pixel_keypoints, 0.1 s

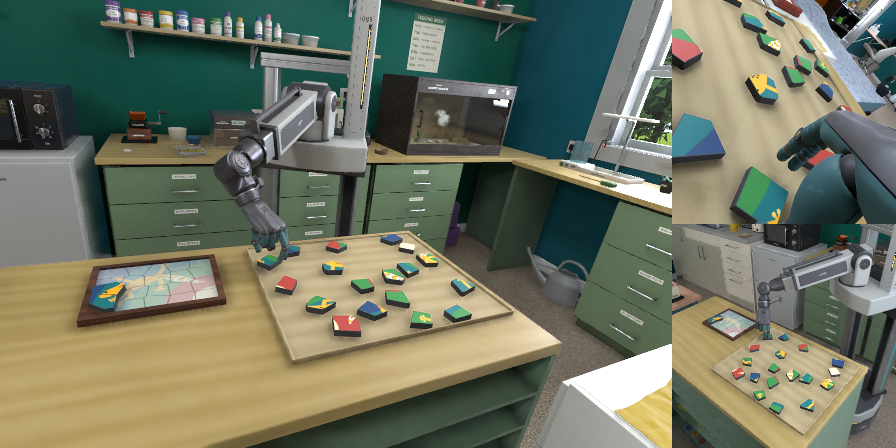R -169 71 950, -9 92 39, 88 26 -40, 60, tips 15 10 122, 23 85 123, 6 84 123, -9 32 78, -18 32 70. Base. Camera 490, 9 -92 -38

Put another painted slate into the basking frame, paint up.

R435480505422538502445550507t500503500i500495500m500496500r500500500l500500500 B500500500
